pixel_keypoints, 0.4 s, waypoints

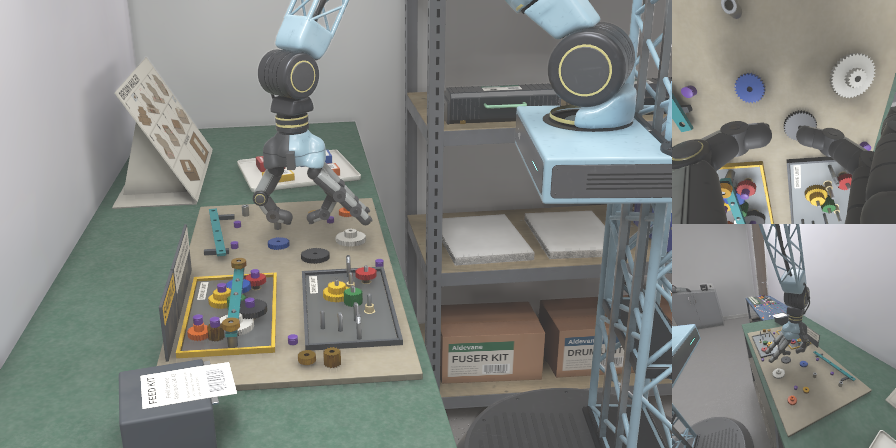R -68 -5 1535, 6 93 36, 100 -3 -8, 25, tips 0 -25 158, 30 119 162, 0 24 161, -30 125 157. Base. Camera 639, -3 -93 -37

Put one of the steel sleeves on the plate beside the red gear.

R439391563432477564457478560t500500500i500506494m500500500r500500500 B500500500
